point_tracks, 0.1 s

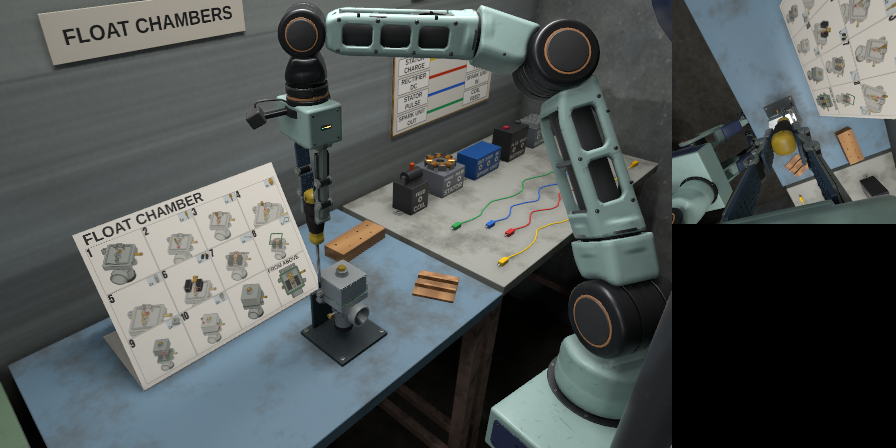R -35 -31 855, 4 85 52, -56 -41 71, 31. Base. Camera 719, -3 -86 -52
0: (309.4, 137.3, 0.792)
1: (322.2, 210.5, 0.837)
2: (306.1, 198.7, 0.873)
base: (0.000, 0.000, 0.000)

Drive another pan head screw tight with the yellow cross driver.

0: (309.6, 137.5, 0.793)
1: (324.8, 207.3, 0.847)
2: (303.3, 202.4, 0.864)
